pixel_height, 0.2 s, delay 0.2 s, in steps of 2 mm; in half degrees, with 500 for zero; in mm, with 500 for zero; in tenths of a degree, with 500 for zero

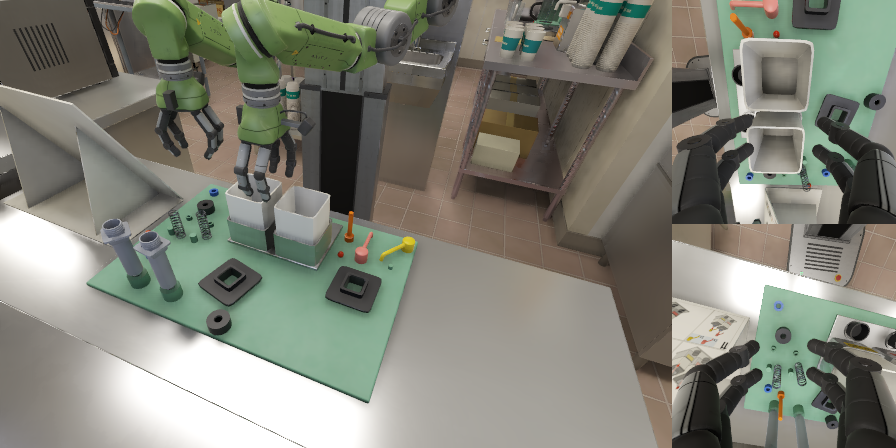R -293 358 671, 0 100 0, 99 0 -11, 53, tips 18 -34 147, 18 34 147, -18 34 147, -18 -34 146. L -112 354 546, -1 100 0, -36 -1 -93, 72, tips 18 45 147, 18 -43 147, -18 -44 147, -18 43 147. Base. Camera 1353, 3 64 77, 100 -4 0

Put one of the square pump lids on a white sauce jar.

R195147497500500500501t500501500m500499499r500500500 L310197501500500499490t500500500i500507500m500509500r500493500 B500500500
